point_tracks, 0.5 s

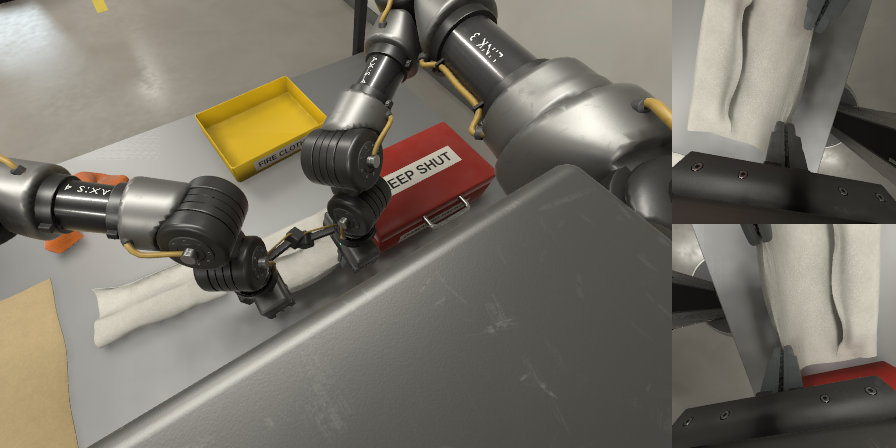R 18 72 622, -8 49 87, -52 -76 39, 2. L -103 129 589, 15 37 92, 52 76 -39, 2. Base. Head -31 61. Camera 641, 0 -48 -87
0: (350.9, 230.3, 0.518)
1: (346.5, 262.7, 0.617)
2: (340.8, 253.9, 0.626)
10: (257.9, 276.7, 0.479)
11: (284.4, 294.6, 0.585)
12: (279.3, 284.9, 0.594)
base: (0.000, 0.000, 0.000)
head: (-0.543, 1.065)

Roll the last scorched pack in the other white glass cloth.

0: (335.7, 192.8, 0.497)
1: (335.1, 234.4, 0.594)
2: (329.8, 226.8, 0.602)
10: (236.8, 238.4, 0.458)
11: (269.5, 266.1, 0.561)
12: (264.9, 257.5, 0.570)
